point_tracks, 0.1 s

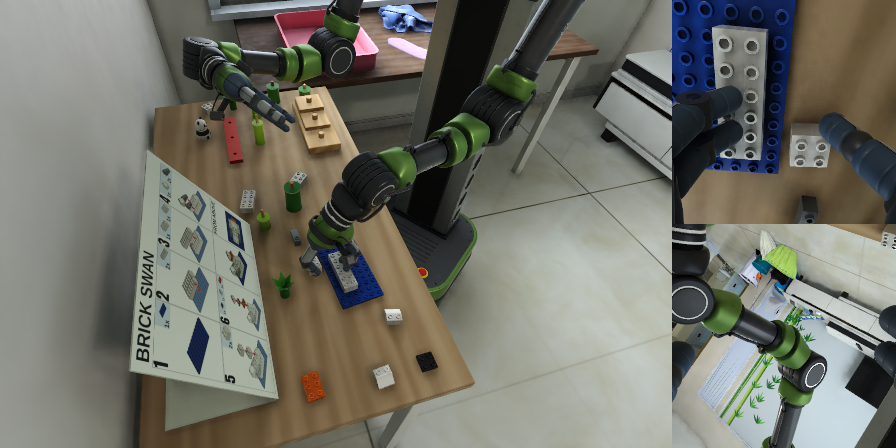R -109 -212 761, 81 57 13, -2 -20 98, 111, tips 0 -64 145, 12 64 147, -12 63 147. L -13 89 792, -2 65 76, -93 27 -26, 46, tips 0 30 146, 12 -33 149, -12 -33 149. Base. Camera 1464, 2 -65 -76
0: (231.7, 82.4, 0.745)
1: (277.2, 116.2, 0.696)
2: (285.1, 121.1, 0.825)
3: (0.000, -0.064, 0.145)
4: (0.012, 0.064, 0.147)
5: (-0.012, 0.063, 0.147)
10: (329.7, 228.9, 0.701)
11: (314.5, 269.7, 0.783)
12: (343.5, 260.4, 0.800)
13: (0.000, 0.030, 0.146)
14: (0.012, -0.033, 0.149)
15: (-0.012, -0.033, 0.149)
base: (0.000, 0.000, 0.000)

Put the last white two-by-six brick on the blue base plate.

0: (271.7, 88.7, 0.766)
1: (314.3, 136.8, 0.749)
2: (307.7, 130.0, 0.870)
5: (-0.012, 0.064, 0.147)
10: (337.1, 214.2, 0.683)
11: (320.6, 256.9, 0.766)
12: (349.5, 249.7, 0.781)
14: (0.012, -0.029, 0.147)
15: (-0.012, -0.030, 0.147)
